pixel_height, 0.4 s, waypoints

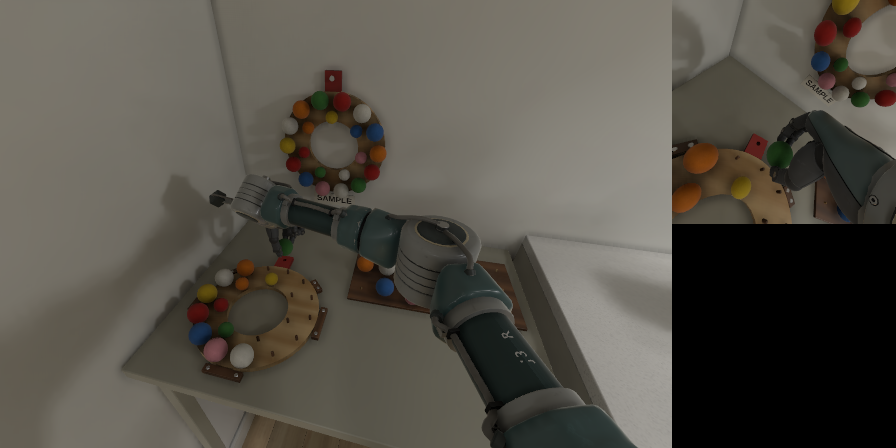R -129 462 553, 0 100 0, 28 0 96, 36, tips 15 20 124, 23 71 125, 6 71 125, -10 43 56, -22 42 51. Base. Head -7 36. Camera 558, 0 58 81, 100 0 0

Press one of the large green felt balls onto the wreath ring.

R263249083500503500485t501515497i499492498m500493498r500500500l501500500 B500500500
